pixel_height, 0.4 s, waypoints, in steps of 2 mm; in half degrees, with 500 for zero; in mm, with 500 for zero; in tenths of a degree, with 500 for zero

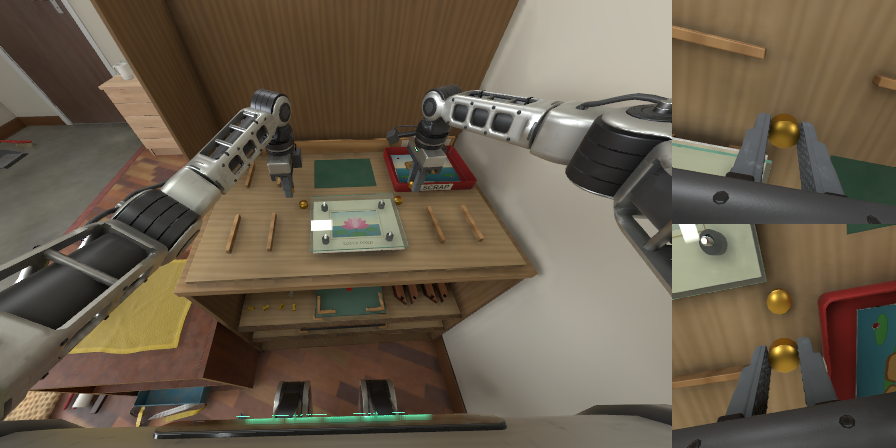R 216 407 477, 0 100 0, -11 0 99, 25. L -126 407 453, 0 100 0, -5 0 100, 25. Base. Camera 1273, 0 78 63, 100 0 0

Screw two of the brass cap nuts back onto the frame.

R406179444499428500494 L298193444499504501494 B500500500
